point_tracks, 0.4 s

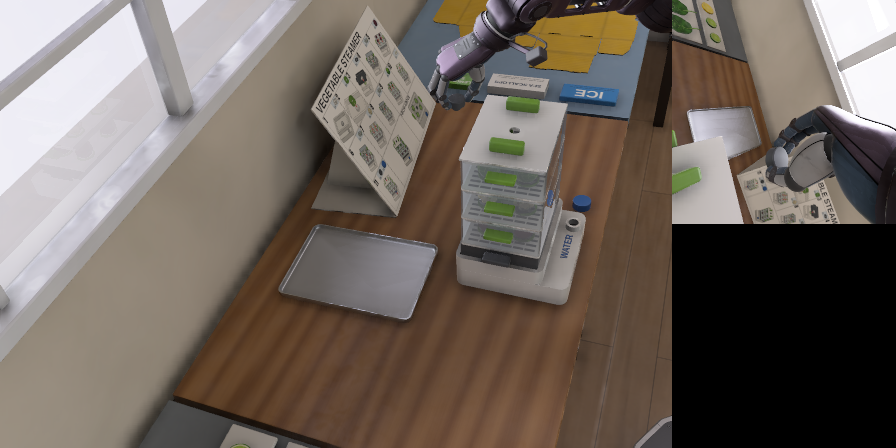R 194 -201 1181, 8 53 84, -98 20 -4, 22, tips 13 22 104, 20 56 105, 6 57 105, -8 35 47, -19 35 43. Base. Camera 1057, -13 -73 -67
0: (461.0, 41.9, 1.080)
1: (468.9, 94.9, 1.182)
2: (443.5, 100.1, 1.180)
3: (0.013, 0.022, 0.104)
4: (0.020, 0.056, 0.105)
5: (0.006, 0.057, 0.105)
6: (-0.008, 0.035, 0.047)
7: (-0.019, 0.035, 0.043)
base: (0.000, 0.000, 0.000)

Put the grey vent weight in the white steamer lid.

0: (462.0, 41.6, 1.078)
1: (465.4, 95.5, 1.180)
2: (448.8, 98.9, 1.179)
3: (0.014, 0.032, 0.102)
4: (0.019, 0.051, 0.104)
5: (0.005, 0.051, 0.103)
6: (-0.008, 0.034, 0.048)
7: (-0.018, 0.035, 0.043)
base: (-0.068, -0.023, -0.129)
